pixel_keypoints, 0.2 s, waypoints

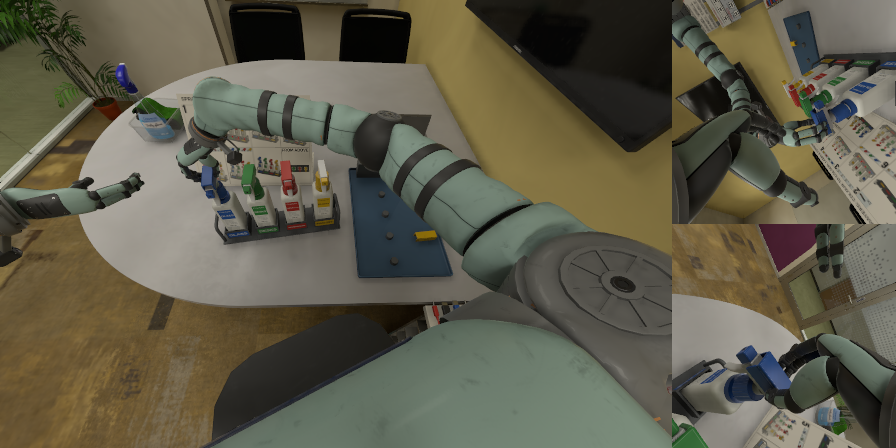R -305 -116 535, -8 34 94, -96 22 -16, 20, tips 12 24 104, 20 57 105, 5 56 105. L -403 -76 403, -4 -60 80, -100 0 -4, 73, tips 13 3 104, 18 -82 105, 3 -82 105. Base. Head -24 53. Camera 651, 4 -54 -84

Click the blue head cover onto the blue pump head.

R346381519379429513368431517t501518494i499492498m500491497 L210494501250436500303436500t500500500i500500500m500499500 B500500500
